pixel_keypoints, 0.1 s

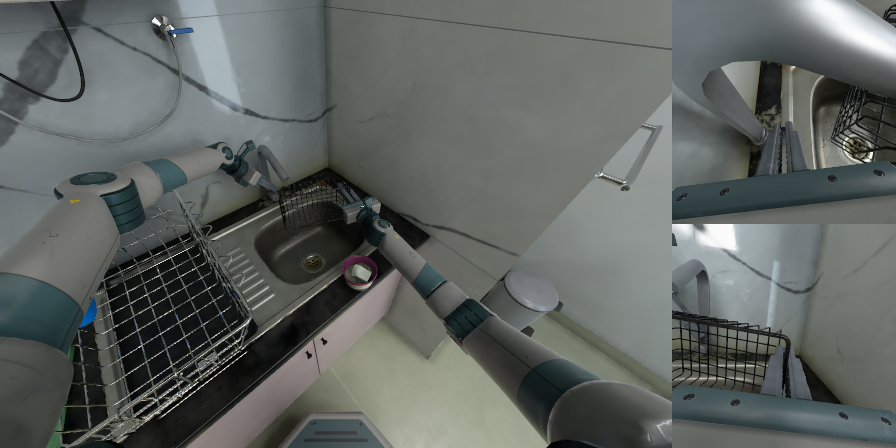R 22 -139 908, -43 -65 62, 90 -31 30, 5. L -247 -141 949, 40 23 89, 74 48 -46, 7. Base. Head 0 46. Camera 1530, 0 -69 -72

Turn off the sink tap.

R520472499503444501507442497 L413427499436448502433446496 E499500
